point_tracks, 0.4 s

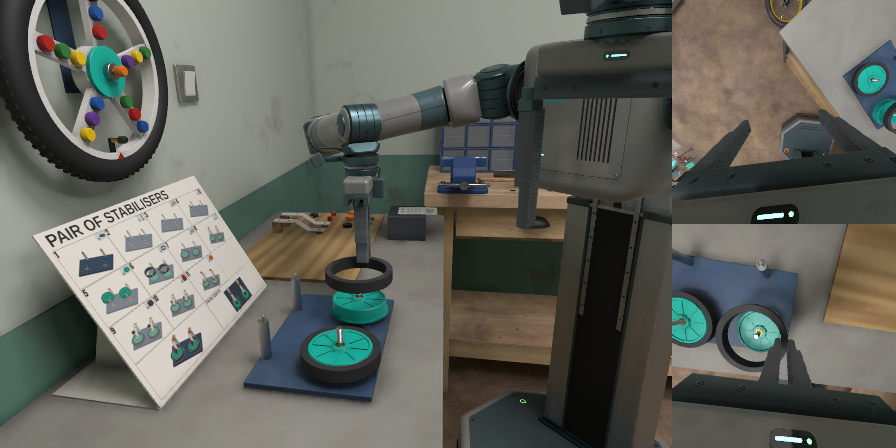R 56 62 901, 5 95 30, 23 -30 93, 12. L 250 3 421, 4 96 29, -72 -17 67, 128. Base. Camera 442, -4 -95 -29
0: (360.9, 195.8, 0.865)
1: (361.3, 256.6, 0.886)
2: (363.9, 250.8, 0.916)
10: (618.0, 93.8, 0.386)
11: (521.5, 213.8, 0.471)
12: (699.7, 242.2, 0.371)
base: (0.000, 0.000, 0.000)

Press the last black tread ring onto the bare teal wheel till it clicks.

0: (361.2, 211.1, 0.875)
1: (362.0, 269.8, 0.900)
2: (363.7, 265.8, 0.919)
10: (617.5, 93.8, 0.386)
11: (521.3, 213.7, 0.471)
12: (699.3, 241.9, 0.371)
